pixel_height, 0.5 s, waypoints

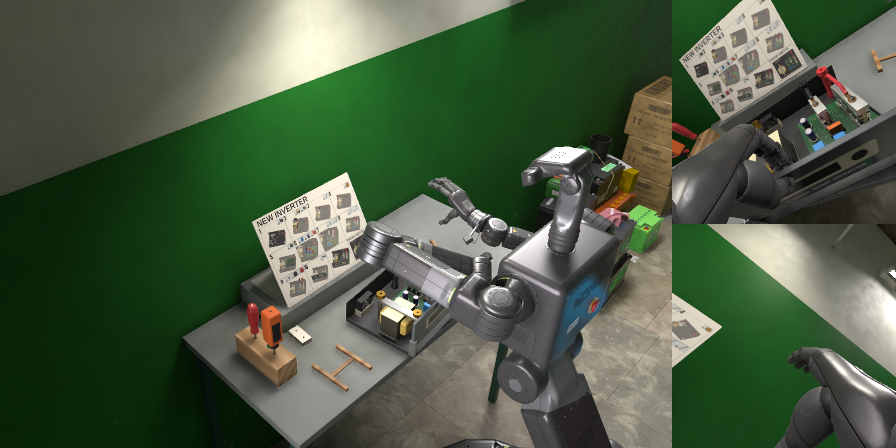R 326 1140 1742, -66 41 63, -27 -91 31, 96, tips 16 -22 117, 21 116 118, 4 117 119, -13 117 115, -29 114 95. L 292 1247 1370, -2 100 9, 81 7 -58, 2, tips 14 -38 124, 24 -54 126, 5 -56 125, -10 -43 56, -22 -42 51. Base. Camera 1375, 0 57 82, 100 1 0

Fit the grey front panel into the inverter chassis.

R435202236t499500500i500500500m500501500r500500500l500500500 L436309100501500500498t508459476i494524487m499521487r500500500l500500500 B500500500
